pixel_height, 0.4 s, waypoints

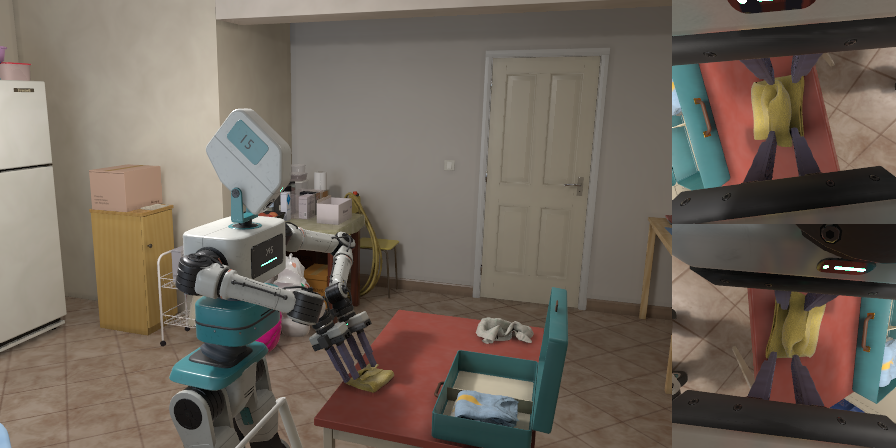R 48 859 1743, 47 86 -19, 74 -50 -46, 27. L 109 860 1827, 41 86 -29, -77 50 39, 28. Base. Camera 895, 0 21 98, 100 0 0

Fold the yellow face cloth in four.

R345373041500500501503 L363362040500501501505 B500500500
